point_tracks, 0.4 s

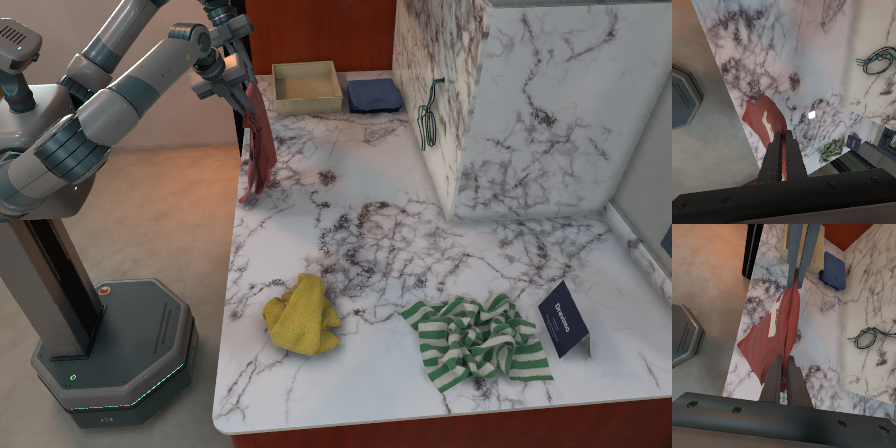R -224 -287 1278, 32 38 87, 92 -33 -19, 9. L -237 -397 1404, 38 87 31, 92 -34 -19, 7. Base. Camera 959, -1 -75 -66
0: (223.0, 81.2, 1.174)
1: (242.1, 112.6, 1.281)
2: (252.2, 108.3, 1.275)
10: (231.3, 39.1, 1.367)
11: (254.6, 79.4, 1.401)
12: (246.1, 83.1, 1.406)
base: (0.000, 0.000, 0.000)

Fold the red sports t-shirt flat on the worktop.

0: (222.6, 81.1, 1.173)
1: (242.3, 112.2, 1.280)
2: (251.3, 108.4, 1.275)
10: (230.9, 38.8, 1.366)
11: (253.9, 79.3, 1.400)
12: (246.2, 82.7, 1.405)
base: (0.087, 0.001, 0.007)
